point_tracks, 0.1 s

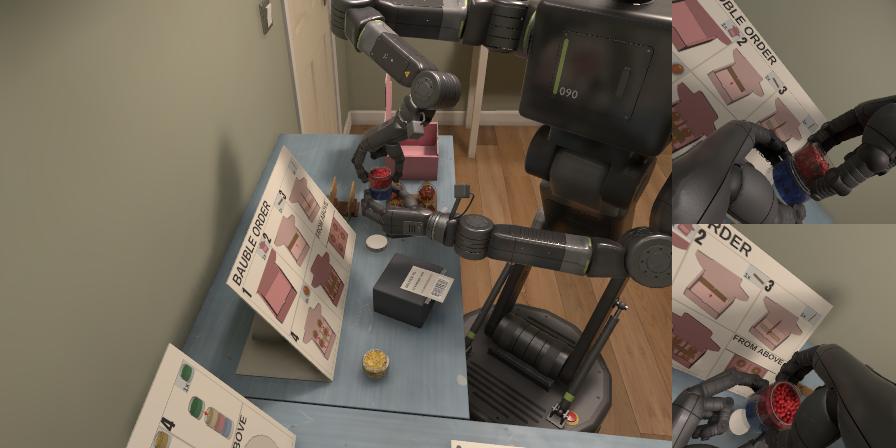R 93 -101 1040, 7 76 65, -95 -14 27, 49, tips 10 14 124, 25 77 125, 7 79 125, -10 43 56, -22 41 51. L 96 -66 1060, -38 -57 73, 92 -30 25, 45, tips 14 -14 124, 23 -74 126, 6 -74 125, -10 -38 58, -22 -42 51. Base. Camera 829, -7 -76 -64
0: (377.9, 125.4, 0.962)
1: (394.8, 177.3, 1.031)
2: (363.0, 173.6, 1.050)
3: (0.010, 0.014, 0.124)
4: (0.025, 0.077, 0.125)
5: (0.007, 0.079, 0.125)
6: (-0.010, 0.043, 0.056)
7: (-0.022, 0.041, 0.051)
10: (406.5, 224.1, 0.973)
11: (393.1, 188.1, 1.068)
12: (365.8, 196.7, 1.052)
13: (0.014, -0.014, 0.124)
14: (0.023, -0.074, 0.126)
15: (0.006, -0.074, 0.125)
16: (-0.010, -0.038, 0.058)
17: (-0.022, -0.042, 0.051)
base: (0.000, 0.000, 0.000)

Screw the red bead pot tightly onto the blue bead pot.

0: (377.9, 125.4, 0.962)
1: (397.3, 177.7, 1.029)
2: (360.7, 173.4, 1.051)
3: (0.012, 0.007, 0.124)
4: (0.024, 0.084, 0.125)
5: (0.007, 0.086, 0.125)
6: (-0.010, 0.042, 0.058)
7: (-0.022, 0.040, 0.053)
10: (406.8, 224.0, 0.973)
11: (390.1, 189.0, 1.066)
12: (369.1, 195.6, 1.054)
13: (0.017, -0.042, 0.118)
14: (0.022, -0.060, 0.123)
15: (0.006, -0.060, 0.121)
17: (-0.021, -0.041, 0.051)
